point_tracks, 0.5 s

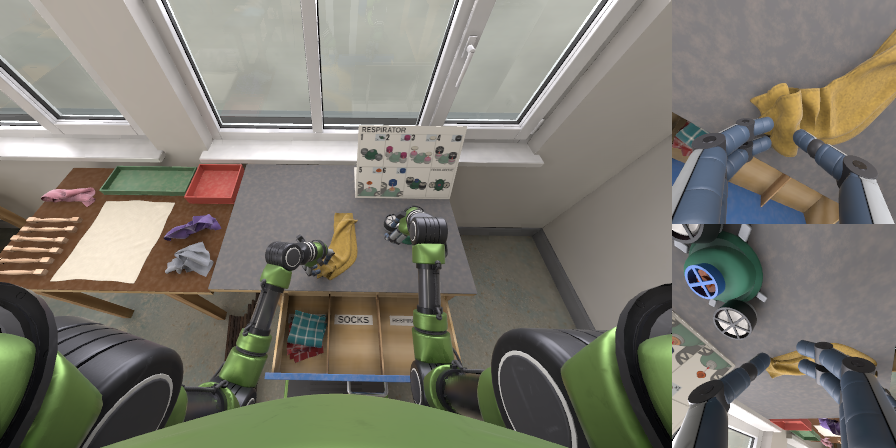R 195 23 827, -27 29 92, -37 85 -38, 29, tips 0 -24 145, 12 22 147, -12 23 147. L -51 145 842, 13 45 88, 80 -57 17, 22, tips 0 18 143, 12 -20 145, -12 -21 145. Base. Head 0 57. Camera 1601, 0 -54 -84
0: (410.8, 219.1, 0.717)
1: (393.4, 223.6, 0.837)
2: (389.4, 235.7, 0.818)
3: (0.000, -0.024, 0.145)
4: (0.012, 0.022, 0.147)
5: (-0.012, 0.023, 0.147)
10: (313.1, 252.3, 0.736)
11: (325.1, 260.5, 0.846)
12: (315.6, 267.6, 0.839)
13: (0.000, 0.018, 0.143)
14: (0.012, -0.020, 0.145)
15: (-0.012, -0.021, 0.145)
base: (0.000, 0.000, 0.000)
head: (0.002, 0.999)

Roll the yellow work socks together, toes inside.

0: (410.8, 219.1, 0.717)
1: (393.4, 223.5, 0.837)
2: (389.4, 235.9, 0.818)
10: (310.3, 254.5, 0.729)
11: (321.8, 263.4, 0.839)
12: (309.9, 271.8, 0.827)
13: (0.000, 0.024, 0.145)
14: (0.012, -0.023, 0.146)
15: (-0.012, -0.023, 0.146)
